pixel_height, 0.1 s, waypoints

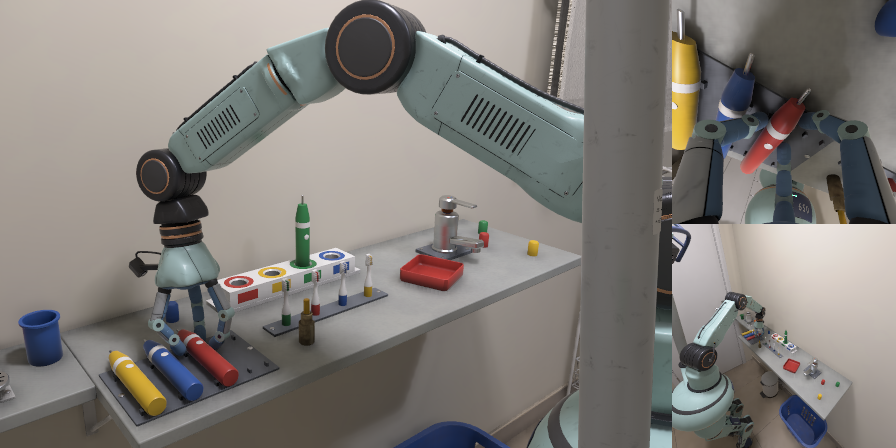R -199 444 777, 13 98 -16, 77 0 63, 39, tips 0 -29 145, 23 13 144, -23 13 145. Base. Camera 466, 0 31 95, 100 -1 0

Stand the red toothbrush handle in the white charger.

R197339022500501500469t500515495i482490492m518490492 B500500500
